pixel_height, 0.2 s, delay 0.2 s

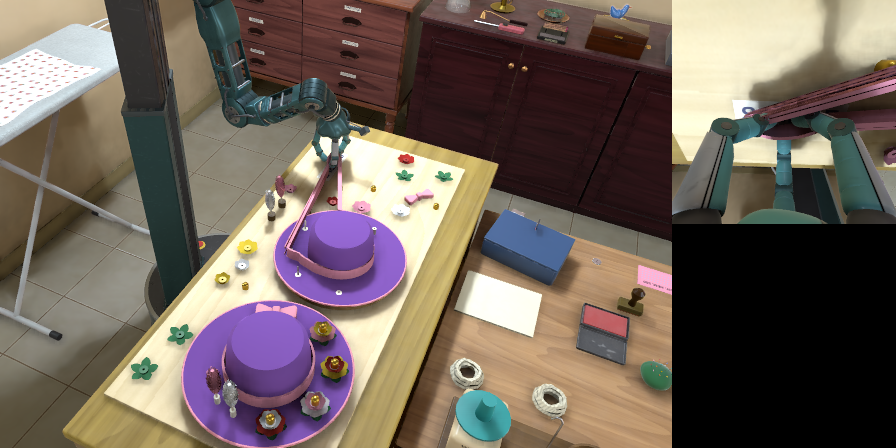R 38 974 1336, 0 100 0, -78 0 -62, 22, tips 0 -18 152, 17 10 152, -17 10 152. Base. Camera 1001, 4 68 74, 100 -5 0

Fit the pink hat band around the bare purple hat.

R331158027500500500488t500506500i494497500m506497500
